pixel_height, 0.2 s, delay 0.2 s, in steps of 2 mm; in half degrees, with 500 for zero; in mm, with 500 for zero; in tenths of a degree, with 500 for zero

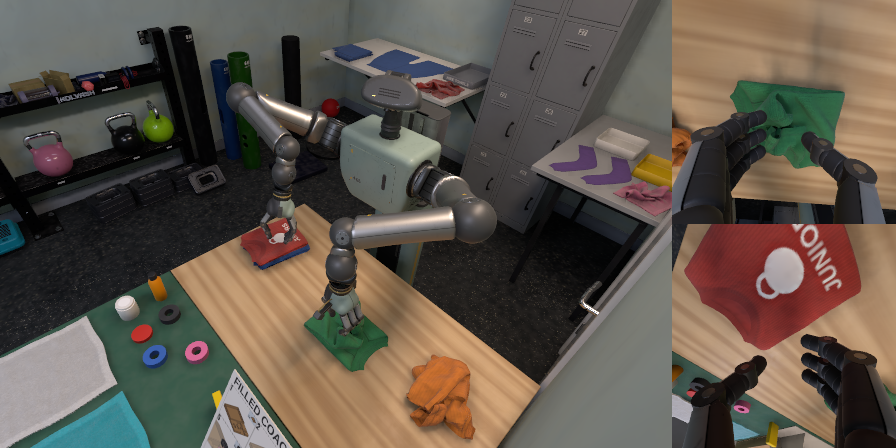R -170 901 955, -12 97 -22, 99 13 3, 39, tips 0 -29 145, 23 28 146, 0 28 147, -23 28 146. L 40 898 619, 2 100 4, -71 -1 71, 40, tips 0 29 144, 23 -28 146, 0 -28 147, -23 -28 146. Base. Camera 1824, 2 66 75, 100 -3 0

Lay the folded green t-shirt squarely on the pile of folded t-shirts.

R291244460496520495501t500500501i500500500m500500500r500500500 L330313462498500497499t500500500i500499500m500500500r500500500
